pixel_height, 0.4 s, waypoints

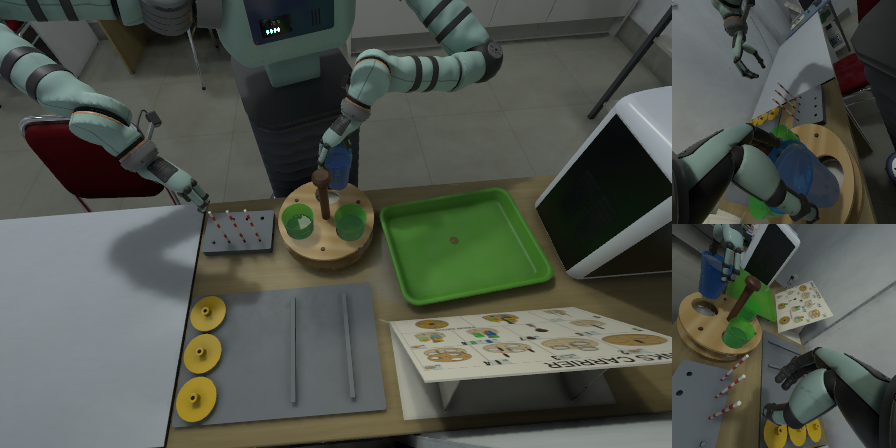R -309 524 387, 0 100 0, 86 0 -51, 28, tips 13 20 104, 20 60 105, 6 60 105. L -26 572 538, 0 100 0, 75 0 67, 71, tips 13 4 105, 18 -83 106, 4 -76 105. Base. Camera 756, -4 85 53, 100 4 0

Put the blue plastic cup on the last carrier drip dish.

R193201232500500500501t500500500i500500500m500500500 L324165173500503500485t501478502i499511502m501509499 B500500500
